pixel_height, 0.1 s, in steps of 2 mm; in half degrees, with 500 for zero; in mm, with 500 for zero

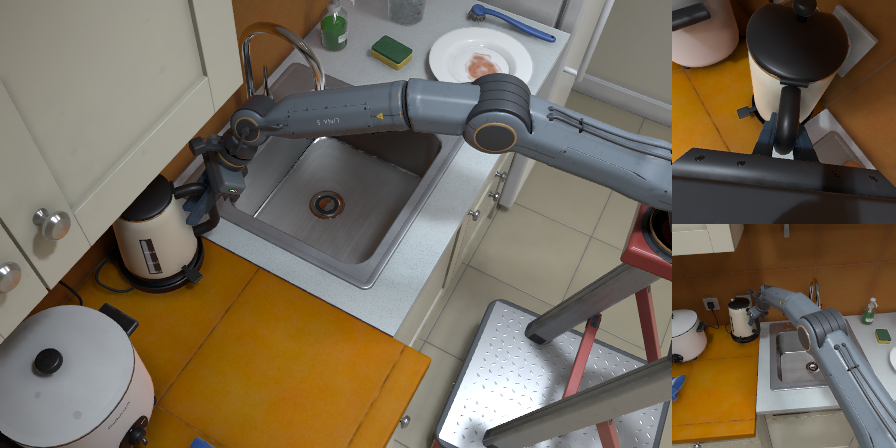R -286 1151 803, -54 82 -17, -30 0 95, 24. Camera 2189, 1 83 56, 100 -1 0

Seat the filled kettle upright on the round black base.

R190213518498500504477
